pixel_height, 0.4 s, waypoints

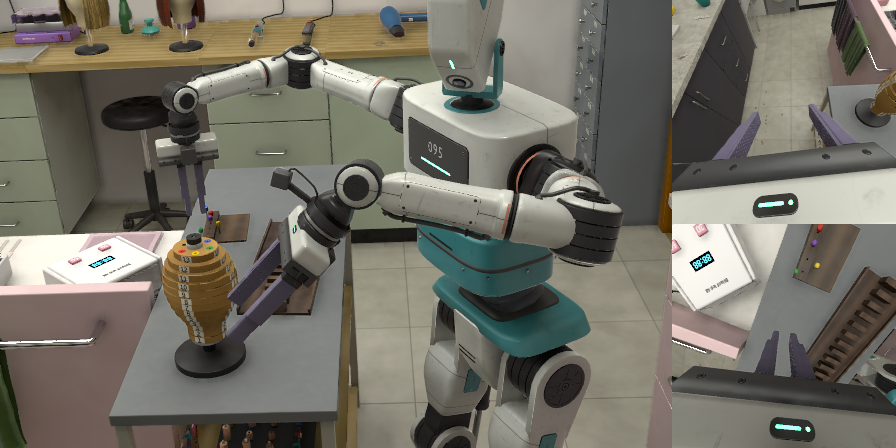R -362 841 1796, 0 100 0, 97 0 23, 20. L -175 669 1069, -70 71 -7, -9 1 100, 91. Base. Camera 994, -2 45 89, 100 6 0

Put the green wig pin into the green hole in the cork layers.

R197214077501529500500 L238313325500500500500 B500500500
